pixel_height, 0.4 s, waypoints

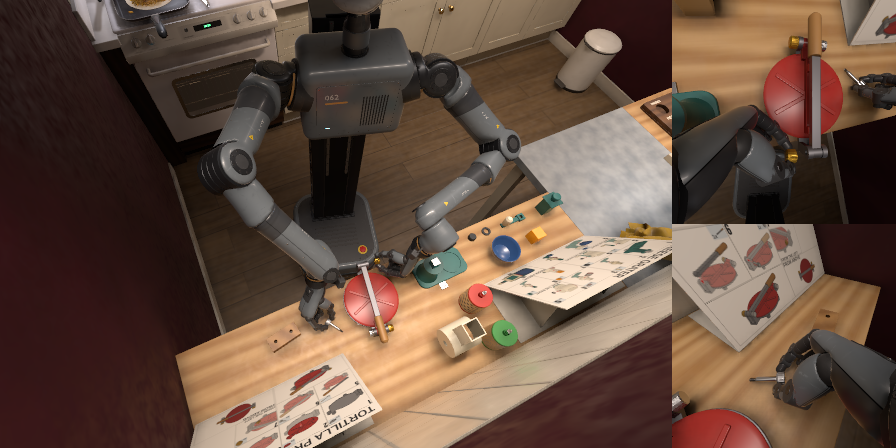R 15 1055 215, 50 82 -27, -72 22 -65, 4, tips 17 33 123, 25 63 124, 6 44 67, -13 40 59. L 172 1008 385, -79 51 35, -27 -79 55, 6, tips 16 -30 124, 25 -60 124, 6 -44 66, -13 -41 60. Base. Camera 1070, 3 89 45, 100 -4 0

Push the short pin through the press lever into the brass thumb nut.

R325316050500500500496t502502500i500498500m500501497r500501498 L379260062500500500494t502495499i500505499m500500500r500500500 B500500500
